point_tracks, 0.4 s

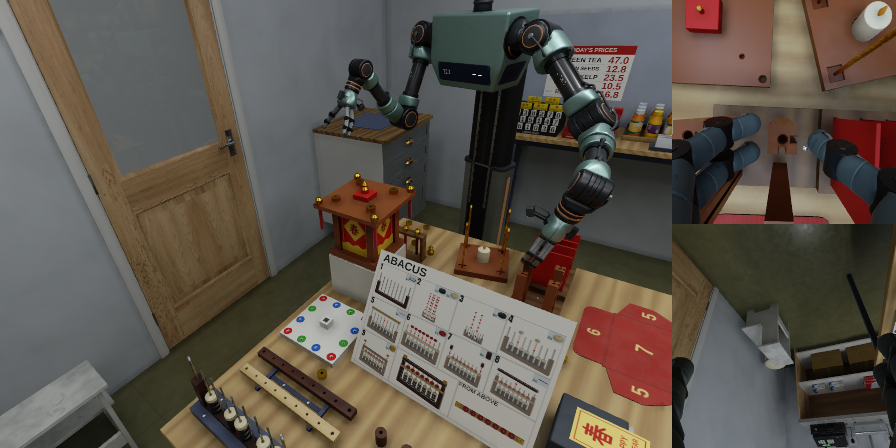R -1 -365 1415, -40 90 17, 56 39 -73, 126, tips 0 -75 146, 12 74 147, -12 74 147. L 525 86 990, -19 71 68, 62 -45 64, 33, tips 0 26 145, 12 -25 147, -12 -25 147. Base. Camera 795, -8 -85 -52
0: (347.3, 97.5, 1.394)
1: (324.3, 123.9, 1.468)
2: (345.7, 131.6, 1.361)
3: (0.000, -0.075, 0.146)
4: (0.012, 0.074, 0.147)
5: (-0.012, 0.074, 0.147)
10: (558.0, 223.4, 0.908)
11: (533.9, 250.2, 1.007)
12: (528.3, 260.3, 0.973)
13: (0.000, 0.026, 0.145)
14: (0.012, -0.025, 0.147)
15: (-0.012, -0.025, 0.147)
base: (0.000, 0.000, 0.000)

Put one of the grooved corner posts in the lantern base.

0: (347.3, 97.6, 1.394)
1: (324.3, 124.0, 1.468)
2: (345.7, 131.7, 1.361)
10: (555.6, 233.7, 0.924)
11: (531.4, 260.2, 1.019)
12: (527.1, 268.3, 0.991)
13: (0.000, 0.021, 0.145)
14: (0.012, -0.018, 0.147)
15: (-0.012, -0.020, 0.147)
